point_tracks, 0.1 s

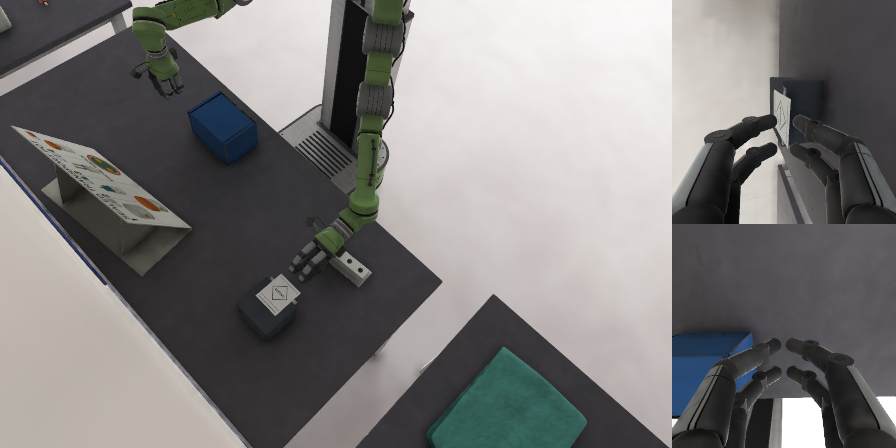R -500 -399 1544, -9 46 89, -71 -65 27, 4, tips 19 -10 146, 18 10 147, -18 10 147, -18 -11 147. L -98 132 1367, -69 72 -9, 13 25 96, 17, tips 18 17 146, 18 -16 145, -18 -15 145, -18 15 145. Base. Camera 1372, 9 -45 -89
0: (159.1, 60.2, 1.437)
1: (170.3, 92.1, 1.540)
2: (165.3, 87.4, 1.547)
3: (0.019, -0.010, 0.146)
4: (0.018, 0.010, 0.147)
5: (-0.018, 0.010, 0.147)
6: (-0.018, -0.011, 0.147)
10: (329.3, 240.3, 1.378)
11: (299.2, 273.9, 1.385)
12: (296.5, 271.8, 1.349)
13: (0.018, 0.017, 0.146)
14: (0.018, -0.016, 0.145)
15: (-0.018, -0.015, 0.145)
16: (-0.018, 0.015, 0.145)
base: (0.000, 0.000, 0.000)

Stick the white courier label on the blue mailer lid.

4: (0.018, 0.009, 0.146)
6: (-0.018, -0.010, 0.147)
10: (323.9, 246.0, 1.379)
11: (294.2, 279.8, 1.389)
12: (290.9, 277.6, 1.348)
13: (0.018, 0.019, 0.147)
14: (0.018, -0.019, 0.146)
15: (-0.018, -0.019, 0.146)
16: (-0.018, 0.019, 0.146)
